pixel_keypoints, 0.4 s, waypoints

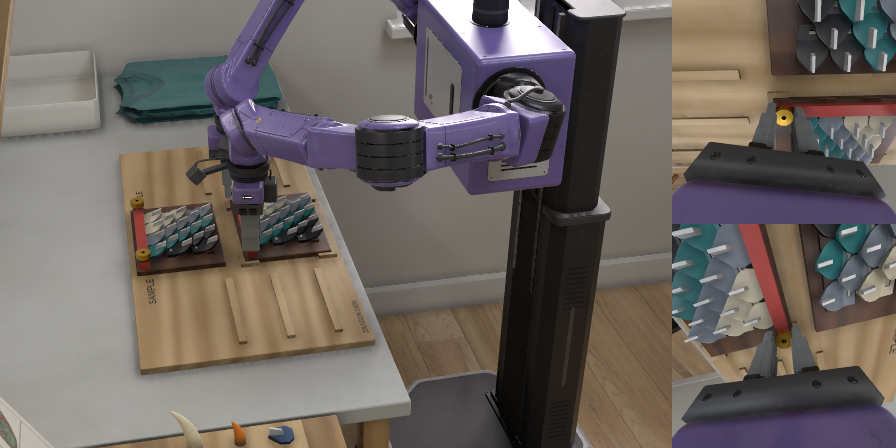R -181 -65 2059, 0 86 51, -99 6 -10, 23. L -144 25 1907, -1 86 51, 0 -51 86, 24. Base. Camera 1044, 0 -86 -51

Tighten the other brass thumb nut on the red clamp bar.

R398358500413439506389453493 L414428500407510501425531499 B500500500
